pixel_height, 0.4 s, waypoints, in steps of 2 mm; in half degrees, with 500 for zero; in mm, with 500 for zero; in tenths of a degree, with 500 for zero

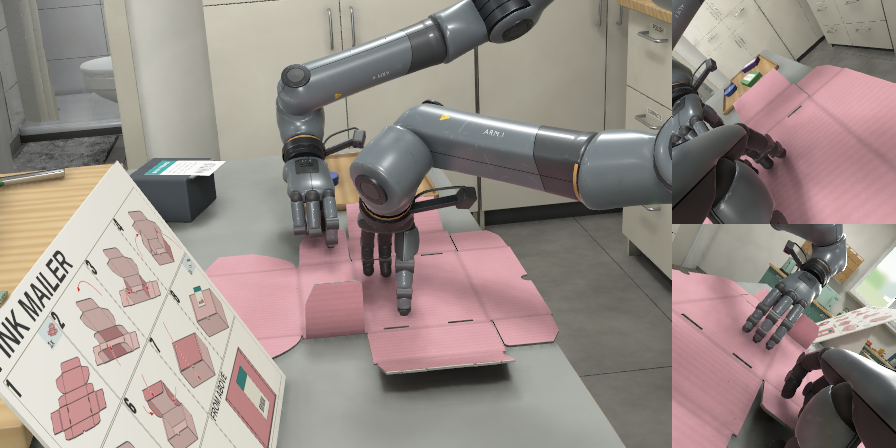R -56 532 1345, 1 96 -27, 7 -27 -96, 25, tips 17 18 108, 27 75 109, 6 44 75, -13 40 67. L 43 525 1176, -2 100 2, 5 2 -100, 96, tips 18 9 122, 29 -107 123, 6 -107 125, -18 -106 121. Base. Camera 1321, -2 35 94, 100 7 0

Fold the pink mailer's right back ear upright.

R322239405507500500499t500500500i500499500m500500499r500500500 L400296390496500498500t501499500i500501500m500498501r500500500 B500500500
